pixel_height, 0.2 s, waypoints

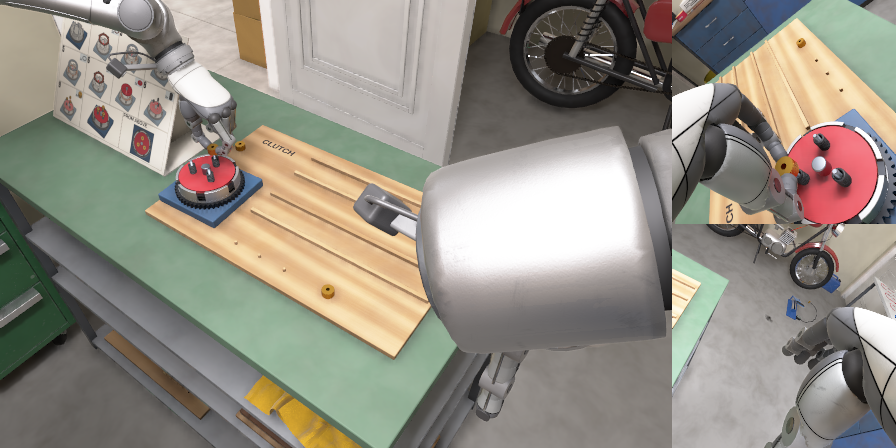R 144 355 220, 0 100 0, 76 0 65, 104, tips 9 -10 133, 25 112 135, 7 113 135, -11 113 131. L -227 566 757, 0 100 0, -84 0 55, 5, tips 17 -37 122, 18 -67 123, 7 -49 67, -11 -46 60. Camera 659, -1 71 71, 100 2 0

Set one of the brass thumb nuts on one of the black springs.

R531345304 L213150090500500500495t500493498i501507497m500500500r500501501
